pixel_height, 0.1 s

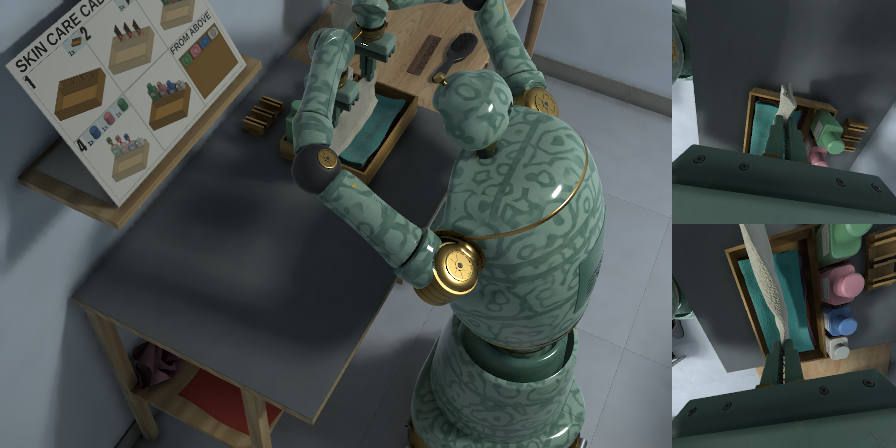R 84 1276 1418, 0 100 -1, -88 0 47, 4. L 0 1275 1263, 0 100 0, -88 0 47, 4. Base. Camera 1481, 1 79 61, 100 -1 0

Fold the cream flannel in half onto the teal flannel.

R370064205500500500496 L334110206501500500496 B500500500
